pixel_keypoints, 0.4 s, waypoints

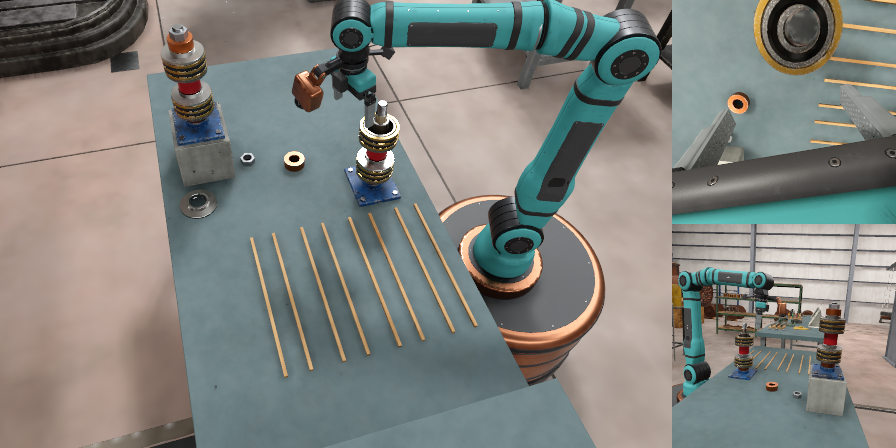R 41 -274 1272, 4 57 82, 59 65 -48, 110. Camera 1111, 4 -62 -79

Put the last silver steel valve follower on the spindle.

R471308529456343524494382534
